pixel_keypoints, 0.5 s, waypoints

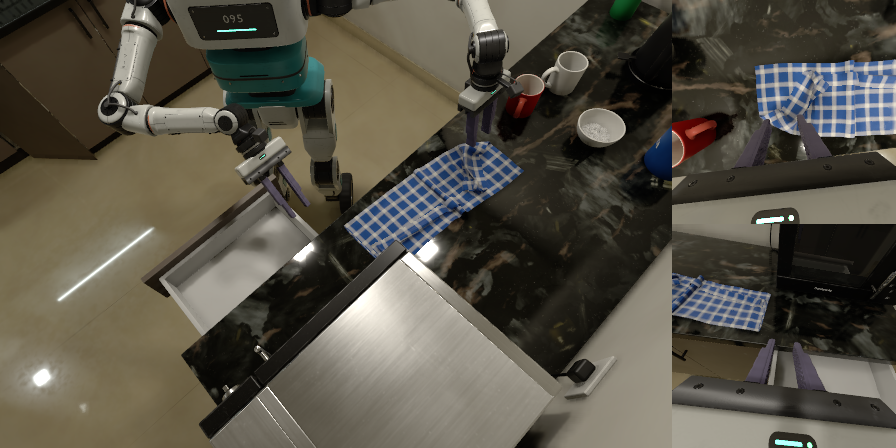R -94 -41 1037, 56 77 29, -74 63 -24, 34. L 371 -232 1090, 19 54 82, -74 63 -24, 48. Camera 1900, -9 -44 -89

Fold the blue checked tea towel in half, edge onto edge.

R479425538516472524497494524 L644320521638382518646358522
